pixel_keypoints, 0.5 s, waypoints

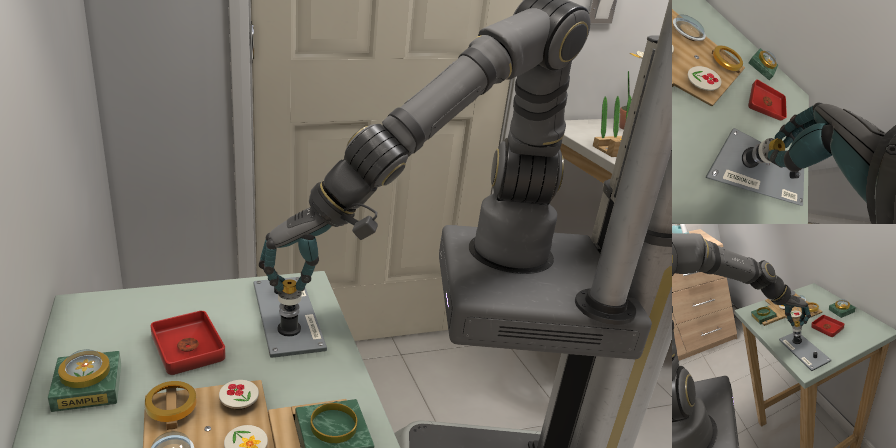R -64 81 854, -4 89 45, -100 -5 1, 14, tips 13 26 104, 17 53 105, 3 52 104. Base. Camera 1368, 4 -89 -45

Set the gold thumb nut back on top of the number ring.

R454470503469584510438590495t500494500i500506500m500506500 B500500500
